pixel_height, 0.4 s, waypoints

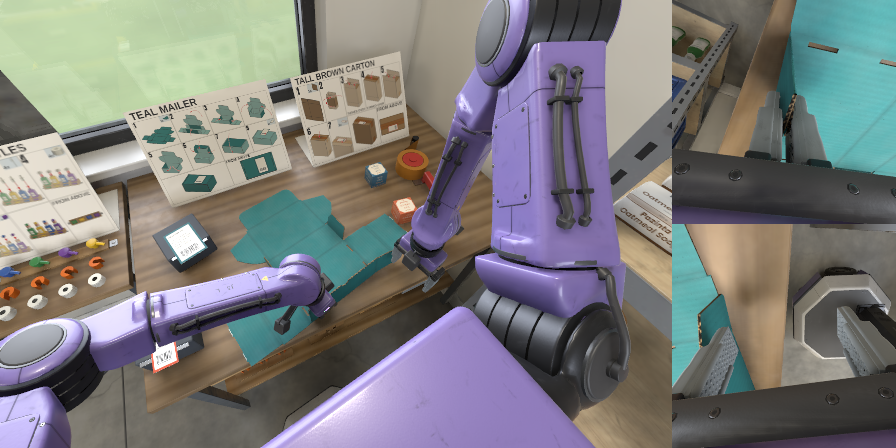R 190 659 328, -1 100 0, 64 1 -77, 94. L -33 686 257, 17 97 16, -66 -1 75, 11. Base. Head -32 54. Camera 743, 0 81 58, 100 0 0

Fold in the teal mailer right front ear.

R400262057500500499500 L322303047499500499489 B500500500
